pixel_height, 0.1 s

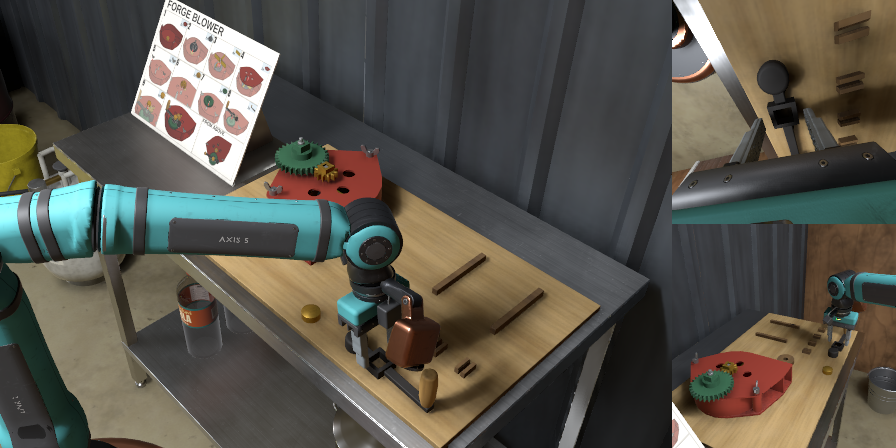R 63 909 805, 8 99 -10, 77 0 64, 55. Base. Camera 959, 0 63 78, 100 0 0

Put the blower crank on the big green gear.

R377351044 B500500500
